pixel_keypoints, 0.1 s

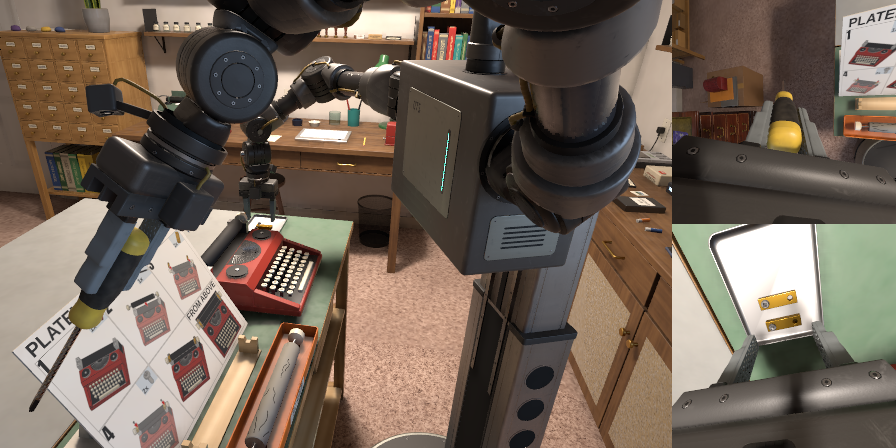R -237 -23 1436, -2 90 44, 99 8 -13, 68. L -205 47 413, -54 84 12, 32 7 95, 29. Base. Camera 1472, 2 -90 -44

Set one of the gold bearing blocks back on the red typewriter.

R422436502 L339407500283574468265576534
